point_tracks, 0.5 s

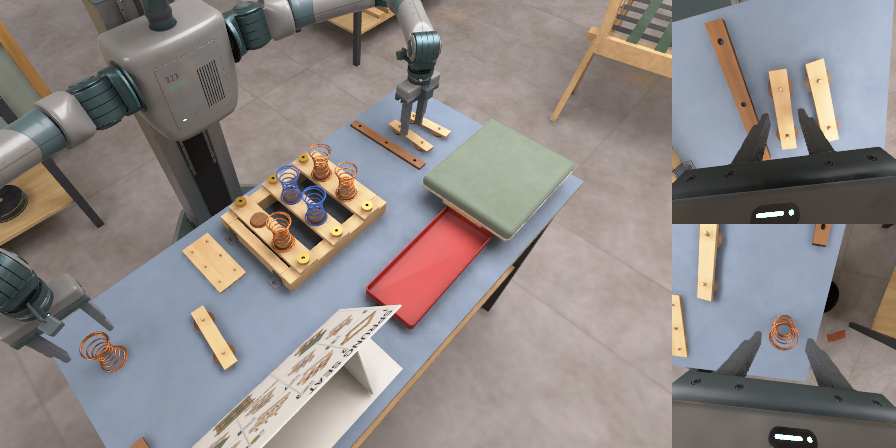R -493 227 816, 2 58 81, -71 58 -39, 78. L 230 -299 1261, 2 58 81, 76 -54 36, 50. Base. Camera 1771, -2 -58 -82
0: (48.9, 313.9, 0.719)
1: (107.7, 321.4, 0.836)
2: (60.2, 356.0, 0.797)
10: (415.8, 91.8, 1.163)
11: (418.4, 119.7, 1.273)
12: (402.4, 130.1, 1.248)
base: (0.000, 0.000, 0.000)

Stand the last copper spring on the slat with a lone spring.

0: (63.5, 323.2, 0.754)
1: (117.9, 329.1, 0.872)
2: (72.9, 362.6, 0.833)
10: (415.9, 91.8, 1.163)
11: (418.5, 119.7, 1.273)
12: (402.4, 130.1, 1.248)
